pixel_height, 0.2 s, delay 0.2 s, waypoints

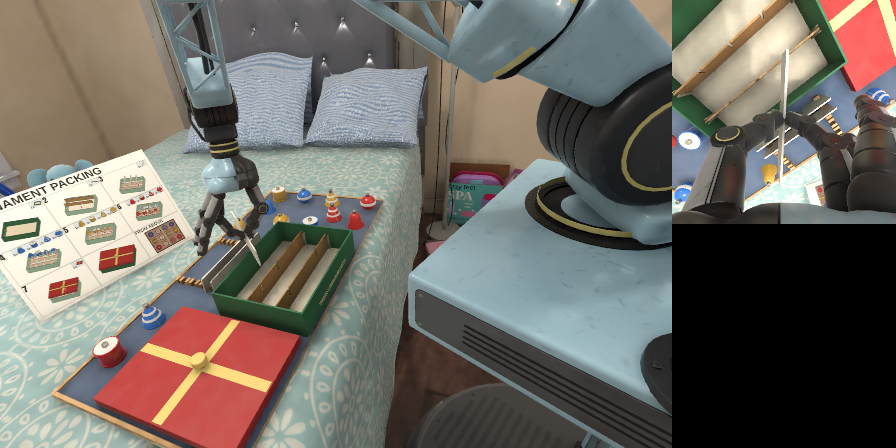R -264 423 674, -1 99 -16, -88 -8 -47, 0, tips 0 -11 175, 30 99 175, 0 8 177, -30 99 175. Base. Camera 570, -6 54 84, 99 12 0

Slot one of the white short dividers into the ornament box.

R261232146500466501500t500517491i500500500m500472484r500500500 B501500500
